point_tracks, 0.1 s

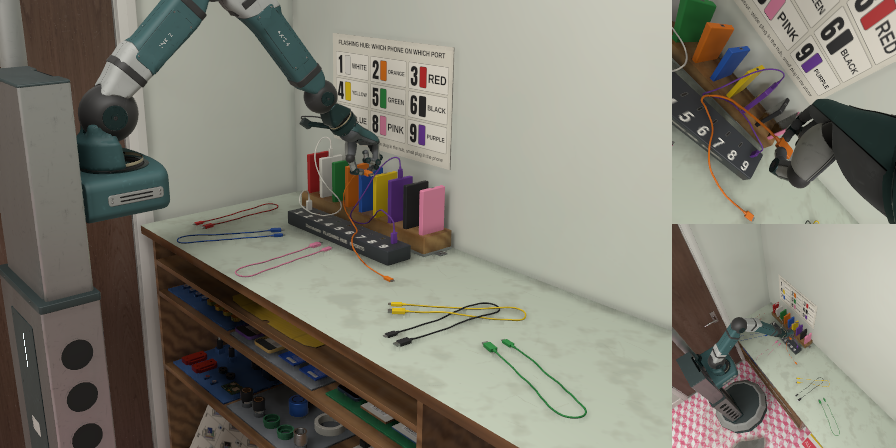R 74 -115 1977, 14 96 23, 78 -25 57, 5, tips 17 33 107, 18 59 108, 6 45 63. Base. Camera 732, -1 -95 -32
0: (359.5, 124.7, 1.949)
1: (362.1, 175.8, 1.970)
2: (370.0, 173.5, 1.984)
3: (0.017, 0.033, 0.107)
4: (0.018, 0.059, 0.108)
5: (0.006, 0.045, 0.063)
base: (0.000, 0.000, 0.000)

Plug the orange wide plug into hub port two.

0: (373.7, 141.2, 1.941)
1: (378.6, 192.2, 1.959)
2: (385.0, 190.2, 1.970)
3: (0.019, 0.042, 0.102)
4: (0.019, 0.050, 0.103)
